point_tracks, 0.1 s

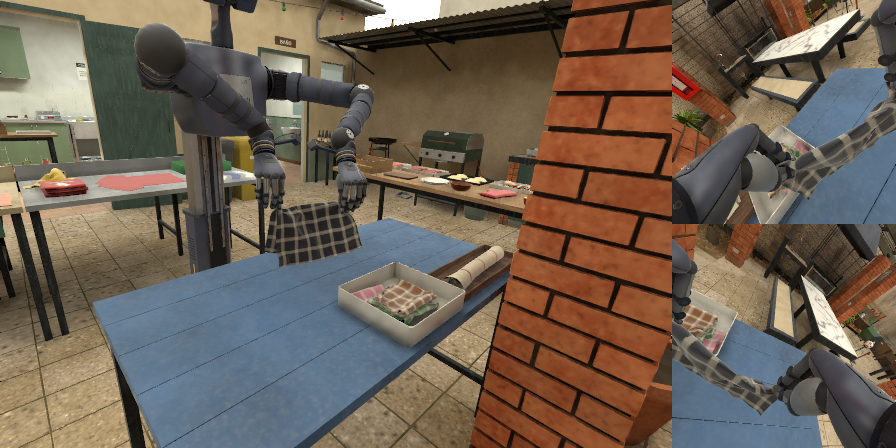R -161 -53 907, -3 97 25, 42 24 -88, 0, tips 15 47 123, 22 52 126, 5 46 124, -13 47 121, -28 49 109. L 24 -47 989, -10 97 22, -35 -24 90, 0, tips 16 -42 125, 23 -54 127, 5 -49 124, -13 -47 122, -28 -49 109. Base. Camera 529, 4 -95 -32
0: (274.2, 157.7, 0.877)
1: (274.0, 202.5, 0.916)
2: (276.0, 203.9, 0.898)
3: (0.015, 0.047, 0.123)
4: (0.022, 0.052, 0.126)
5: (0.005, 0.046, 0.124)
6: (-0.013, 0.047, 0.121)
7: (-0.028, 0.049, 0.109)
10: (347.6, 165.7, 0.963)
11: (341.8, 206.4, 0.998)
12: (344.4, 207.8, 0.980)
13: (0.016, -0.042, 0.125)
14: (0.023, -0.054, 0.127)
15: (0.005, -0.049, 0.124)
16: (-0.013, -0.047, 0.122)
17: (-0.028, -0.049, 0.109)
base: (0.000, 0.000, 0.000)

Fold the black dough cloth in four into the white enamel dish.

0: (272.1, 162.5, 0.883)
1: (272.2, 206.7, 0.923)
2: (274.3, 208.3, 0.905)
3: (0.021, 0.081, 0.101)
4: (0.019, 0.027, 0.114)
5: (0.005, 0.036, 0.119)
10: (344.9, 164.9, 0.960)
11: (341.4, 205.6, 0.999)
12: (343.7, 207.0, 0.980)
13: (0.021, -0.083, 0.100)
14: (0.018, -0.027, 0.113)
15: (0.005, -0.040, 0.120)
17: (-0.028, -0.050, 0.109)
